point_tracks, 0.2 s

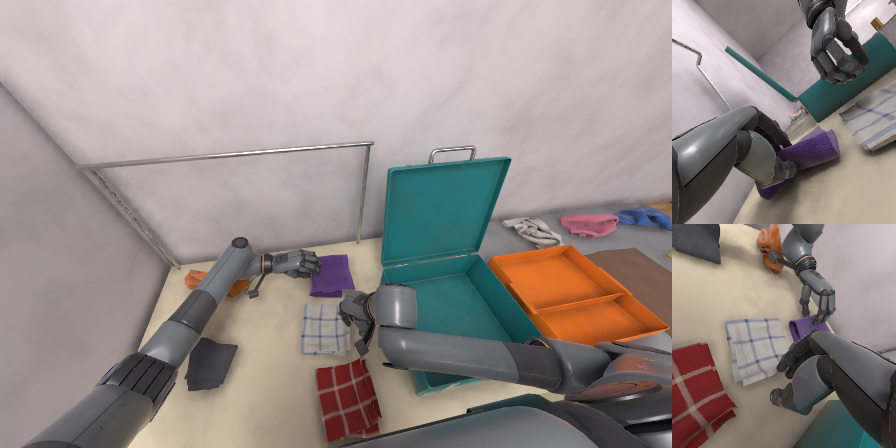R 53 268 590, 11 79 60, -64 -41 65, 26, tips 17 26 124, 25 68 125, 6 68 125, -14 68 121. L -77 162 746, 65 44 62, -74 56 37, 17, tips 17 -31 123, 25 -64 125, 6 -64 125, -14 -64 121. Base. Head -10 45. Camera 682, 0 -71 -71
0: (351.8, 297.9, 0.517)
1: (361.2, 330.9, 0.575)
2: (349.0, 318.6, 0.605)
3: (0.017, 0.026, 0.124)
4: (0.025, 0.068, 0.125)
5: (0.006, 0.068, 0.125)
6: (-0.014, 0.068, 0.121)
10: (283.5, 259.2, 0.671)
11: (308.1, 274.2, 0.753)
12: (315.9, 268.9, 0.739)
13: (0.017, -0.031, 0.123)
14: (0.025, -0.064, 0.125)
15: (0.006, -0.064, 0.125)
16: (-0.014, -0.064, 0.121)
base: (0.000, 0.000, 0.000)
head: (-0.174, 0.786)

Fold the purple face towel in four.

0: (351.8, 297.8, 0.517)
1: (361.2, 330.9, 0.575)
2: (349.0, 318.6, 0.605)
3: (0.017, 0.025, 0.124)
4: (0.026, 0.068, 0.125)
6: (-0.015, 0.068, 0.121)
10: (283.4, 258.9, 0.671)
11: (307.0, 274.5, 0.754)
12: (316.4, 268.2, 0.737)
13: (0.017, -0.028, 0.123)
14: (0.025, -0.066, 0.125)
15: (0.006, -0.066, 0.125)
16: (-0.014, -0.066, 0.121)
